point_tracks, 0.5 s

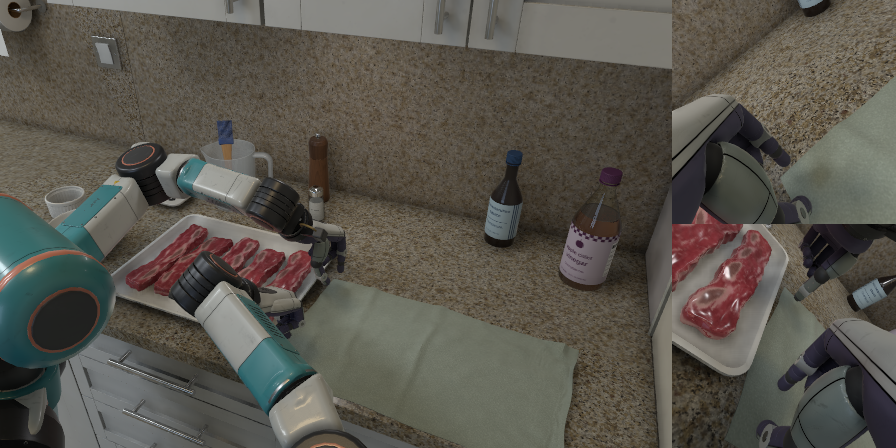R -96 193 916, 17 86 49, 53 -50 68, 15, tips 15 24 122, 15 71 123, 6 36 87, -8 31 78, -19 33 70. L -5 95 1077, 14 88 44, -58 44 -68, 14, tips 15 -24 122, 15 -70 123, 6 -36 87, -9 -31 78, -18 -32 70. Camera 698, 0 -85 -53
0: (259.4, 281.3, 0.857)
1: (270.2, 346.5, 0.904)
2: (282.9, 333.0, 0.927)
3: (0.015, 0.024, 0.122)
4: (0.015, 0.071, 0.123)
5: (0.006, 0.036, 0.087)
6: (-0.008, 0.031, 0.078)
7: (-0.019, 0.033, 0.070)
10: (323.1, 216.7, 1.023)
11: (327.1, 276.1, 1.065)
12: (337.5, 267.3, 1.088)
13: (0.015, -0.024, 0.122)
14: (0.015, -0.070, 0.123)
15: (0.006, -0.036, 0.087)
16: (-0.009, -0.031, 0.078)
17: (-0.018, -0.032, 0.070)

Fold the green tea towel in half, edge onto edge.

0: (259.7, 288.5, 0.869)
1: (270.2, 352.8, 0.915)
2: (282.7, 339.3, 0.939)
6: (-0.008, 0.032, 0.077)
7: (-0.018, 0.033, 0.071)
10: (322.5, 223.9, 1.032)
11: (326.3, 282.6, 1.074)
12: (336.5, 273.9, 1.097)
13: (0.015, -0.024, 0.121)
14: (0.015, -0.070, 0.122)
16: (-0.009, -0.032, 0.078)
